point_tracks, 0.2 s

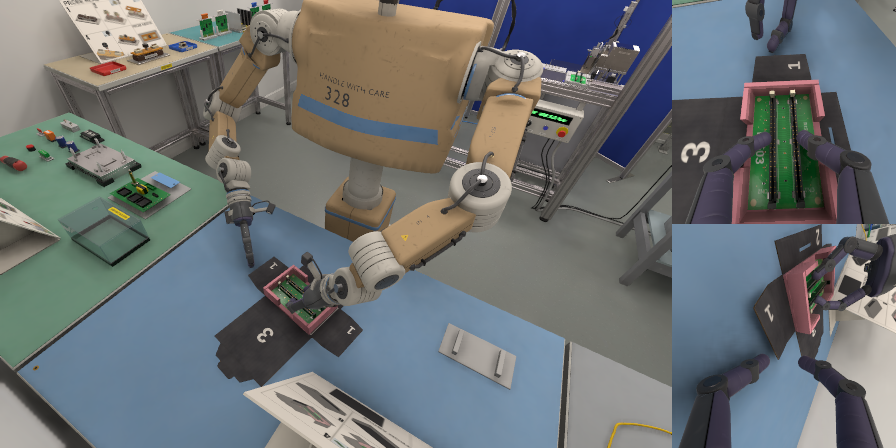R -212 91 820, 23 96 -16, 23 -22 -95, 32, tips 0 -25 146, 0 24 146. L -82 166 770, -51 26 82, 67 -49 56, 28, tips 0 23 145, 0 -22 146. Base. Camera 682, 6 -72 -69
0: (240.9, 213.3, 0.840)
1: (249.7, 260.7, 0.845)
2: (249.5, 258.4, 0.795)
3: (0.000, -0.025, 0.146)
4: (0.000, 0.024, 0.146)
10: (324.5, 289.7, 0.671)
11: (307.2, 288.3, 0.783)
12: (292.1, 300.9, 0.756)
13: (0.000, 0.023, 0.145)
14: (0.000, -0.022, 0.146)
base: (0.000, 0.000, 0.000)

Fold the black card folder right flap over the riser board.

0: (244.8, 216.9, 0.834)
1: (253.7, 264.5, 0.840)
2: (253.8, 262.5, 0.790)
4: (0.000, 0.025, 0.147)
10: (324.2, 290.0, 0.676)
11: (304.9, 290.5, 0.784)
12: (294.6, 299.3, 0.765)
13: (0.000, 0.011, 0.141)
14: (0.000, -0.004, 0.140)
